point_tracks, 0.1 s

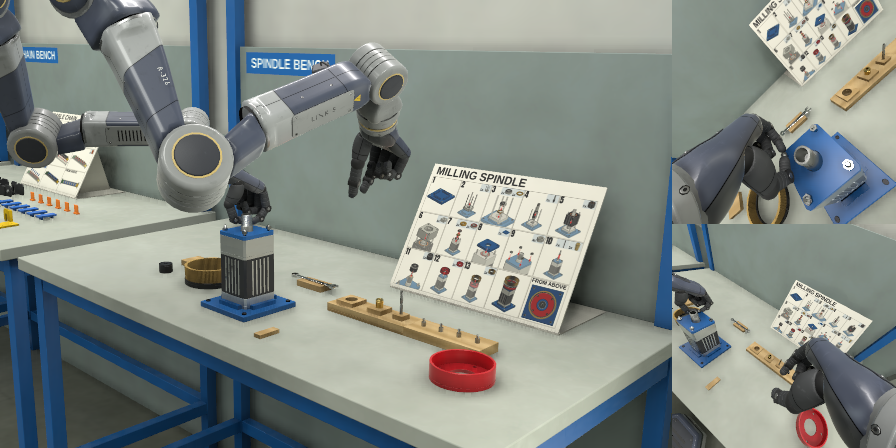R 39 -60 1302, -30 88 38, 49 -19 85, 12, tips 15 28 125, 15 66 125, 6 44 74, -10 40 66, -21 39 60. L -182 4 1650, 0 98 22, -81 13 -58, 0, tips 17 -36 106, 18 -58 108, 7 -43 74, -10 -40 66, -21 -39 60. Base. Camera 1382, 1 -98 -22
0: (382.6, 118.6, 1.257)
1: (354.2, 187.8, 1.289)
2: (363.2, 184.8, 1.316)
3: (0.015, 0.028, 0.125)
4: (0.015, 0.066, 0.125)
5: (0.006, 0.044, 0.074)
6: (-0.010, 0.040, 0.066)
7: (-0.021, 0.039, 0.060)
10: (246.3, 167.7, 1.624)
11: (243.3, 225.6, 1.644)
12: (251.7, 224.4, 1.656)
13: (0.017, -0.036, 0.106)
14: (0.018, -0.058, 0.108)
15: (0.007, -0.043, 0.074)
16: (-0.010, -0.040, 0.066)
17: (-0.021, -0.039, 0.060)
base: (0.000, 0.000, 0.000)

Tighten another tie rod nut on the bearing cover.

0: (383.0, 118.8, 1.257)
1: (354.7, 188.0, 1.289)
2: (363.5, 185.1, 1.316)
5: (0.006, 0.044, 0.075)
7: (-0.021, 0.039, 0.059)
10: (246.1, 168.6, 1.623)
11: (244.0, 226.6, 1.642)
12: (250.6, 224.9, 1.658)
13: (0.017, -0.035, 0.106)
14: (0.019, -0.056, 0.106)
15: (0.007, -0.043, 0.073)
